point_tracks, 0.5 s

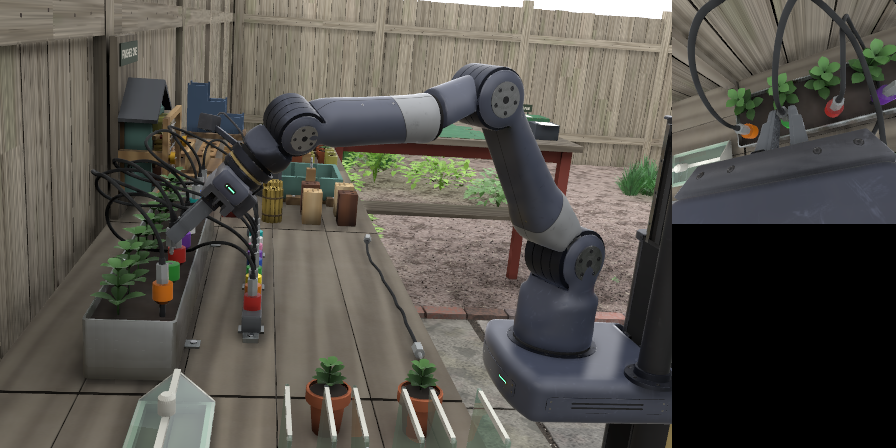R -225 9 1058, -74 66 11, -8 -25 96, 15. Base. Camera 472, 7 -96 -26
0: (238.6, 173.3, 1.045)
1: (175.3, 232.9, 1.041)
2: (178.4, 226.4, 1.075)
base: (0.000, 0.000, 0.000)

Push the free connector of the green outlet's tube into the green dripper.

0: (238.6, 173.5, 1.045)
1: (176.0, 231.7, 1.048)
2: (177.8, 227.9, 1.068)
